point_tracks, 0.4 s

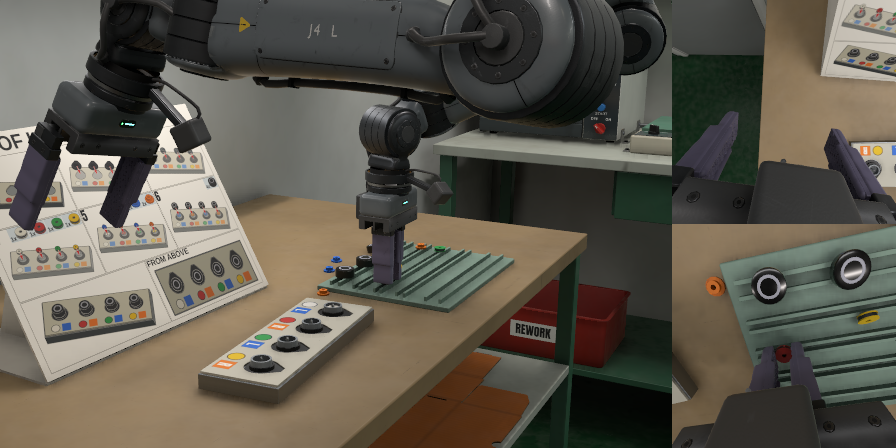R 75 71 1352, -1 97 24, 49 -21 85, 17. L -250 -12 875, -43 84 32, 58 -2 82, 94. Base. Camera 430, 0 -97 -24
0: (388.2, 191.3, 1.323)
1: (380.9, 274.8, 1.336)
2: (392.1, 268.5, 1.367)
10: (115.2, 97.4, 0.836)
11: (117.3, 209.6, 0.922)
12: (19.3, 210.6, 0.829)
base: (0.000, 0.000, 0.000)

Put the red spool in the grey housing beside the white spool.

0: (386.7, 179.0, 1.314)
1: (382.0, 261.9, 1.334)
2: (388.1, 258.6, 1.351)
10: (114.9, 97.2, 0.836)
11: (117.2, 209.4, 0.922)
12: (19.3, 210.7, 0.829)
